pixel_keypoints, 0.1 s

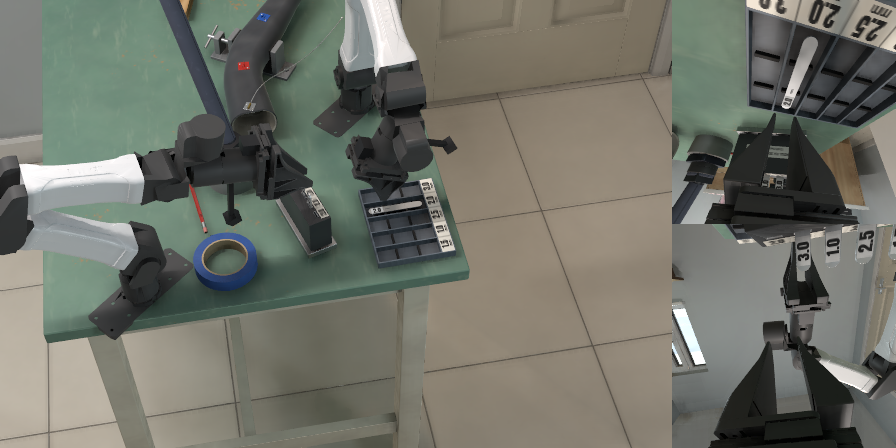R -55 -77 1879, 95 -12 29, -30 -66 69, 30. L 87 -59 2029, -37 66 66, 23 75 -62, 20. Camera 2385, -2 -64 -77

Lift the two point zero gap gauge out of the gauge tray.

R397442500471444500463416500 L572386502547467502543443502
